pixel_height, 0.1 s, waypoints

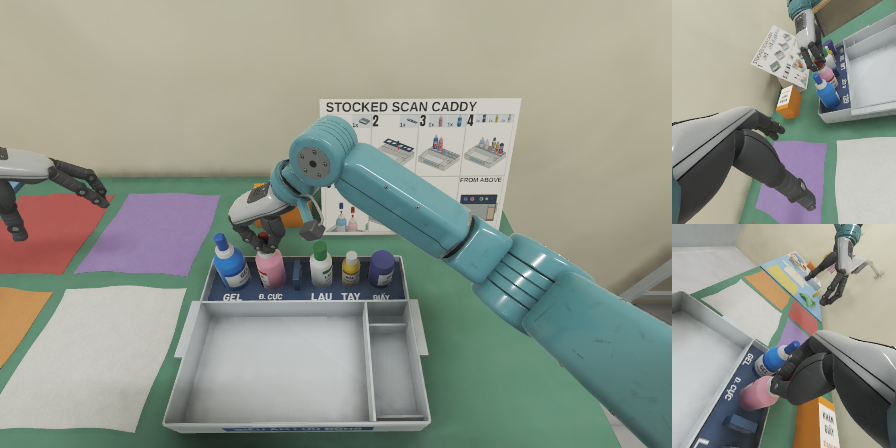R -121 415 315, -1 100 1, -99 -1 17, 0, tips 15 37 124, 20 41 121, 3 60 125. L -422 349 324, 0 100 0, -76 0 -65, 95, tips 15 8 124, 21 -102 125, 4 -102 125. Base. Head 0 49. Camera 577, 0 75 66, 100 0 0

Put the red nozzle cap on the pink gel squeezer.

R264246159499501499504t501498499i500502500m501502500 L061215228500499500500t500500500i500500500m500501500 B500500500 E499500
